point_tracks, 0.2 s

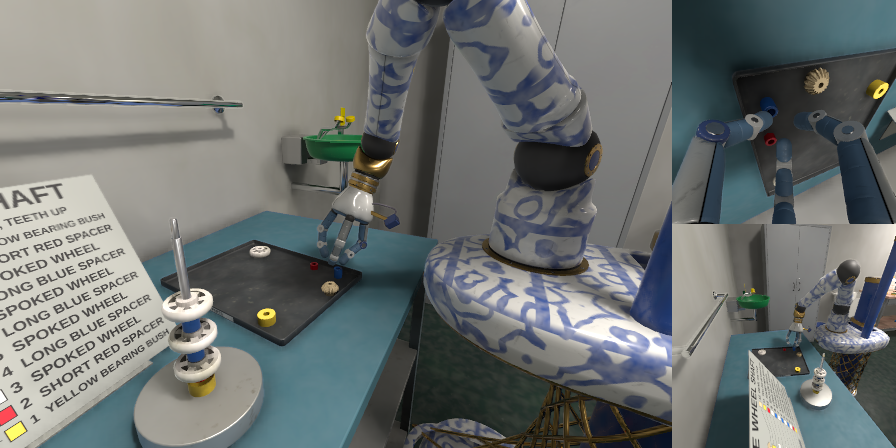R -4 67 659, -37 92 13, -83 -26 -49, 27, tips 0 -23 146, 18 10 146, -18 11 146. Base. Camera 338, 1 -94 -34
0: (354.6, 201.9, 0.643)
1: (342.4, 257.5, 0.670)
2: (323.6, 252.7, 0.647)
3: (0.000, -0.023, 0.146)
4: (0.018, 0.010, 0.146)
5: (-0.018, 0.011, 0.146)
base: (0.000, 0.000, 0.000)

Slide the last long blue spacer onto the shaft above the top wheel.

0: (351.4, 200.9, 0.635)
1: (343.9, 256.7, 0.669)
2: (325.1, 253.6, 0.652)
3: (0.000, -0.020, 0.145)
4: (0.016, 0.008, 0.145)
5: (-0.016, 0.010, 0.145)
